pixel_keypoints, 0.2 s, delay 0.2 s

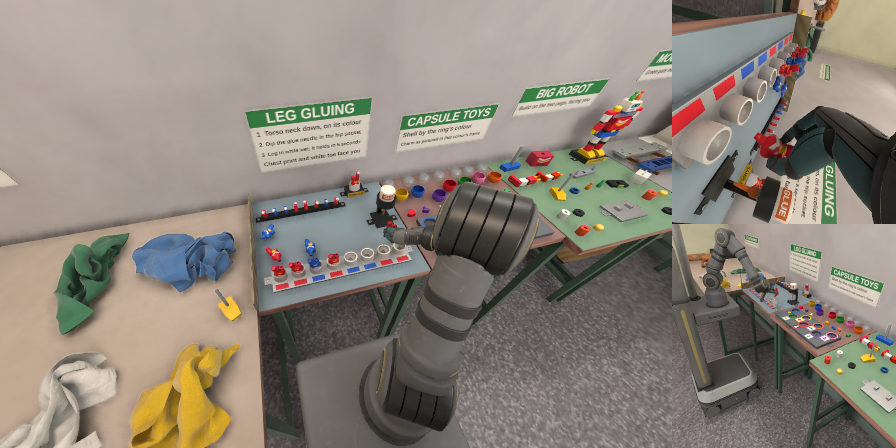R 163 18 726, -16 -26 95, -99 4 -16, 10, tips 12 24 104, 13 55 105, 6 38 53. Base. Head -15 48. Camera 1442, 0 -67 -74

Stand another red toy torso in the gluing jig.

R588559519570516490563518492t500508498i501493498m500500500 B500500500
